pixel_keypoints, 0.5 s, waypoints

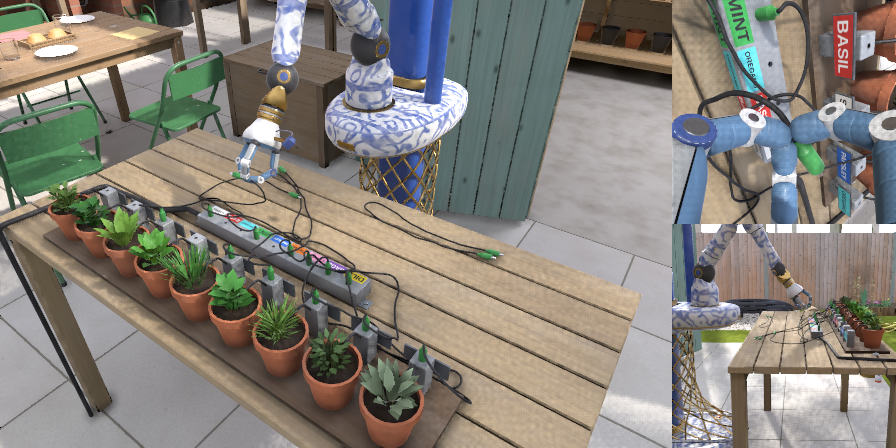R -204 -97 1167, -32 94 6, -89 -28 -36, 1, tips 0 -3 132, 11 7 132, -8 5 133. Base. Camera 736, -1 -81 -58

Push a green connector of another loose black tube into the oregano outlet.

R425378489405451465401448477t500504497i494496496m507496495
